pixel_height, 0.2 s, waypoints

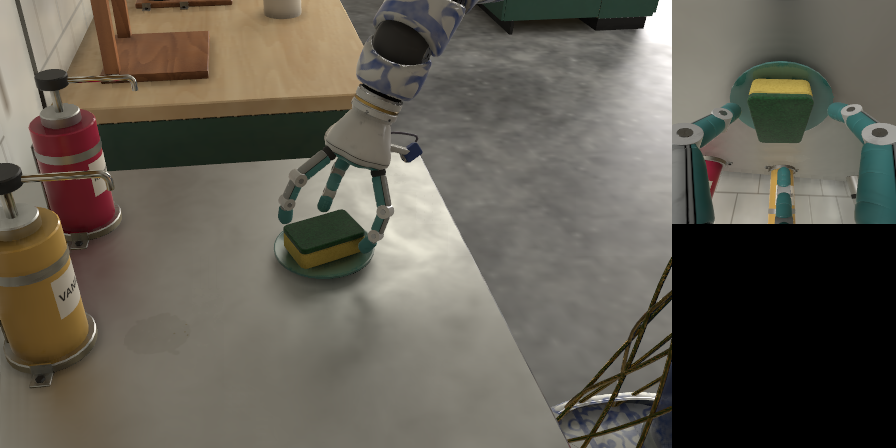R -11 495 740, -38 90 -22, 4 -22 -98, 108, tips 0 -62 147, 54 31 147, -54 31 146. Camera 552, 0 56 83, 100 0 0

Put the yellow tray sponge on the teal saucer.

R330201080500500500501t500500500i500500499m500500500
